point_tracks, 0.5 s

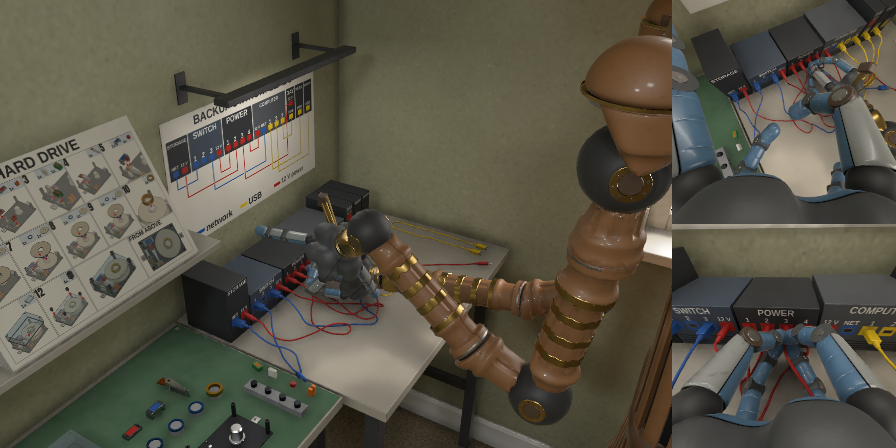R -61 121 1735, -86 -6 50, 46 34 82, 1, tips 0 -7 178, 9 0 173, -1 13 176, -11 0 174. L -44 89 1451, -37 27 89, 37 -83 41, 24, tips 0 22 163, 146 0 157, 0 -22 163, -146 0 157. Base. Camera 1011, 0 -87 -49
0: (351.8, 273.1, 1.674)
1: (310.3, 267.6, 1.726)
2: (314.0, 269.8, 1.743)
3: (0.000, -0.007, 0.178)
4: (0.009, 0.000, 0.173)
5: (-0.001, 0.013, 0.176)
6: (-0.011, 0.000, 0.174)
10: (335.3, 250.8, 1.344)
11: (319.2, 254.8, 1.460)
12: (311.4, 272.0, 1.442)
13: (0.000, 0.022, 0.163)
14: (0.146, 0.000, 0.157)
15: (0.000, -0.022, 0.163)
16: (-0.146, 0.000, 0.157)
base: (0.000, 0.000, 0.000)

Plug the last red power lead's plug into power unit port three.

0: (351.4, 273.4, 1.675)
1: (309.8, 268.0, 1.727)
2: (313.5, 270.1, 1.743)
3: (0.000, 0.007, 0.168)
4: (-0.005, 0.000, 0.164)
5: (0.000, -0.007, 0.164)
6: (0.005, 0.000, 0.164)
10: (334.5, 251.1, 1.346)
11: (318.5, 255.0, 1.462)
12: (310.7, 272.4, 1.443)
15: (0.000, -0.023, 0.162)
16: (-0.145, 0.000, 0.158)
base: (0.001, 0.000, 0.000)
